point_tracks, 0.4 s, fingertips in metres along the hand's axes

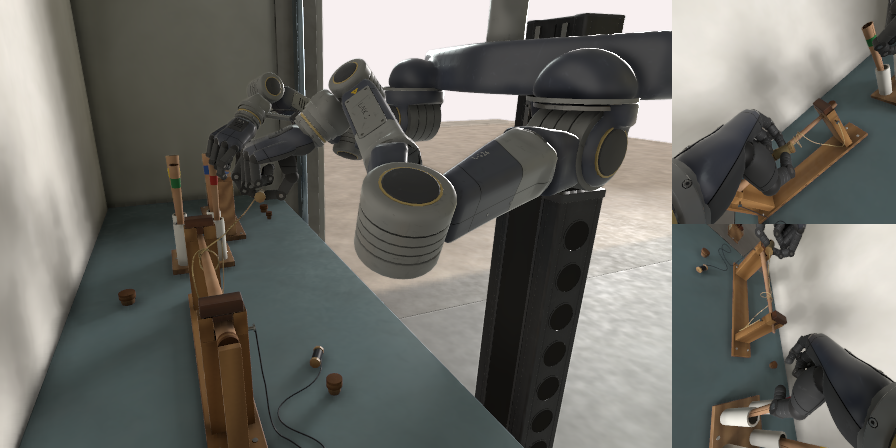R -240 -97 969, -31 92 25, -21 18 -96, 22, tips 17 21 106, 17 73 108, 6 43 74, -10 40 66, -21 39 60. L -127 -37 719, -23 92 32, 96 16 22, 2, tips 18 -34 106, 18 -57 108, 7 -45 63, -10 -43 56, -22 -42 51. Base. Camera 449, 0 -94 -33
0: (240.4, 126.0, 0.940)
1: (230.6, 178.1, 0.989)
2: (222.1, 179.8, 0.949)
3 thumb: (0.017, 0.021, 0.106)
4 index: (0.017, 0.073, 0.108)
5 middle: (0.006, 0.043, 0.074)
6 ring: (-0.010, 0.040, 0.066)
7 little: (-0.021, 0.039, 0.060)
10: (271.0, 127.9, 0.681)
11: (264.2, 201.5, 0.721)
12: (250.8, 199.2, 0.716)
13 thumb: (0.018, -0.034, 0.106)
14 index: (0.018, -0.057, 0.108)
15 middle: (0.007, -0.045, 0.063)
16 ring: (-0.010, -0.043, 0.056)
17 little: (-0.022, -0.042, 0.051)
base: (0.000, 0.000, 0.000)

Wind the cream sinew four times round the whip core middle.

0: (240.3, 126.1, 0.939)
1: (230.5, 178.2, 0.989)
2: (221.9, 179.9, 0.949)
3 thumb: (0.016, 0.020, 0.106)
5 middle: (0.006, 0.044, 0.073)
7 little: (-0.022, 0.039, 0.059)
10: (305.9, 182.2, 0.730)
11: (290.9, 247.8, 0.767)
12: (279.9, 245.6, 0.760)
13 thumb: (0.018, -0.042, 0.102)
14 index: (0.020, -0.047, 0.102)
17 little: (-0.021, -0.041, 0.051)
